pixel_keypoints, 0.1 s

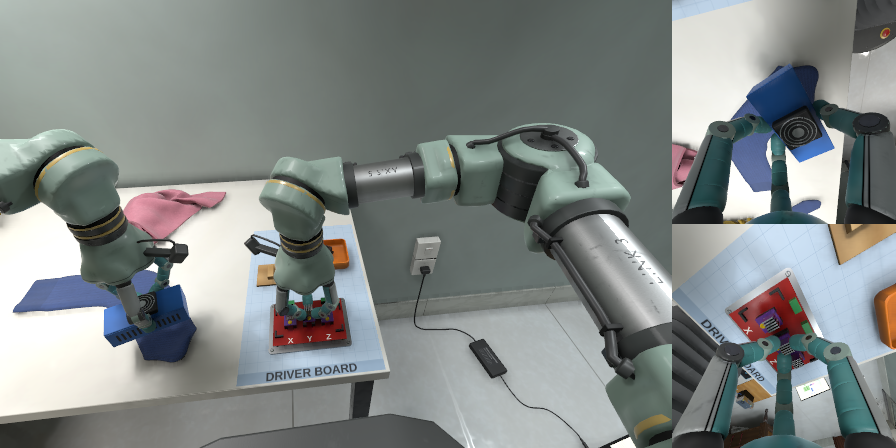R -47 144 562, 0 77 64, 80 -38 46, 13, tips 0 -14 146, 14 8 146, -12 7 146. L -300 124 523, 0 77 64, 44 57 -69, 39, tips 0 43 146, 11 -16 142, -12 -16 142. Base. Camera 515, 0 -77 -64

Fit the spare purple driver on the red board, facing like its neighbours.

R467545488466625495476615485t500508497i489493495m511495495 L279534500312630510310601490t500460484i499526492m501526493 B500500500
